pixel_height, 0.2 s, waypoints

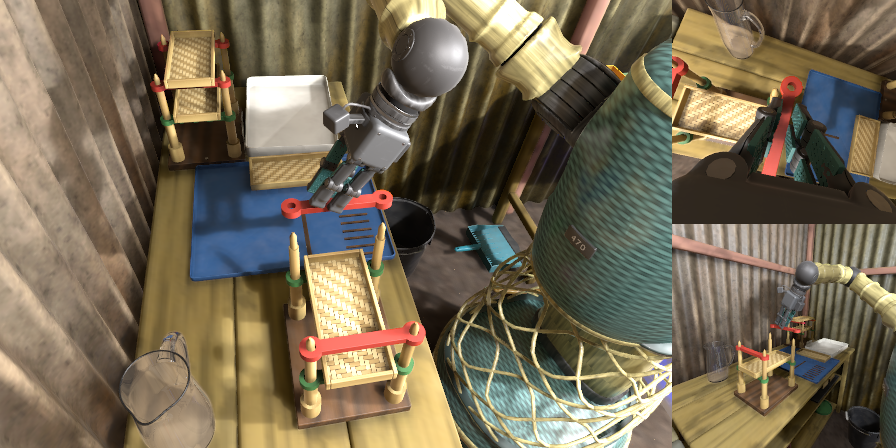R 7 465 484, -48 87 -7, -17 -1 99, 16. Camera 766, 3 74 67, 100 -4 0

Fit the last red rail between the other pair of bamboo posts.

R328199294500499500484
